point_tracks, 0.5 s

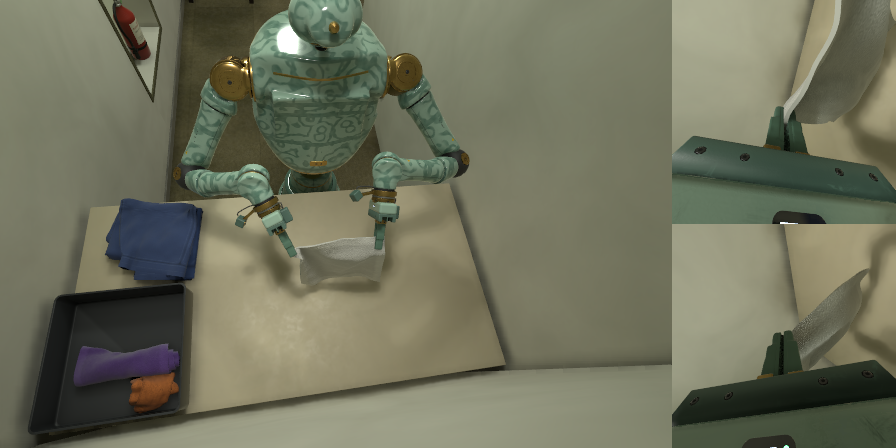R -119 74 904, 44 87 23, -15 -19 97, 3. L 117 57 932, -9 98 16, -16 -17 97, 3. Base. Camera 1186, 10 -42 -90
0: (269.4, 211.5, 0.876)
1: (290.9, 251.6, 0.893)
2: (290.8, 249.4, 0.915)
10: (381.9, 200.8, 0.912)
11: (375.8, 242.6, 0.943)
12: (378.1, 244.6, 0.920)
base: (0.000, 0.000, 0.000)

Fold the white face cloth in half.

0: (269.4, 211.5, 0.876)
1: (290.9, 251.4, 0.895)
2: (290.8, 249.5, 0.914)
10: (381.9, 200.7, 0.913)
11: (375.9, 242.7, 0.942)
12: (378.0, 244.4, 0.922)
